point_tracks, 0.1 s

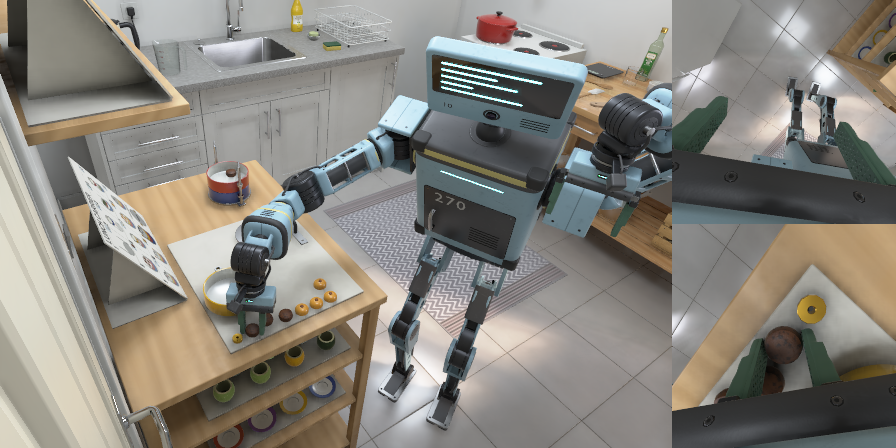R -207 260 1186, -6 87 49, -100 -8 2, 37. L 481 -12 930, -6 79 61, -85 -37 39, 110. Base. Camera 970, 6 -79 -62
0: (250.3, 289.0, 1.127)
1: (263.0, 328.5, 1.186)
2: (240.3, 326.6, 1.187)
10: (607.1, 163.8, 0.856)
11: (547.8, 205.1, 0.955)
12: (617.5, 229.3, 0.905)
base: (0.000, 0.000, 0.000)

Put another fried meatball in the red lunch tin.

0: (250.1, 285.8, 1.121)
1: (262.2, 325.7, 1.179)
2: (240.6, 323.8, 1.180)
